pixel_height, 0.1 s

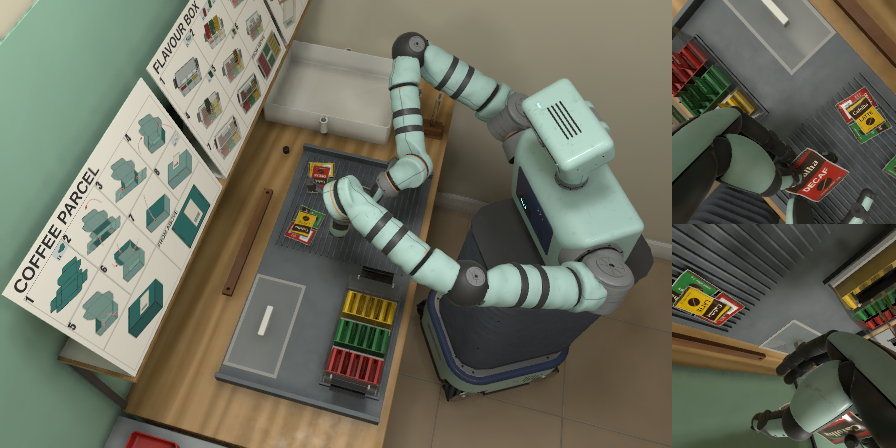R 35 1137 765, -98 10 15, -3 74 -67, 43, tips 13 11 105, 17 67 106, 4 66 106. L 39 1085 695, 14 62 78, 12 -79 60, 0, tips 12 -33 104, 17 -44 106, 4 -44 106. Base. Camera 1343, 2 85 52, 100 -2 0

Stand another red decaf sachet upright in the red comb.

R336195190483520497531t500482500i501518500m500519500 L341224262496513508500t501491497i500507497m500503498 B500500500
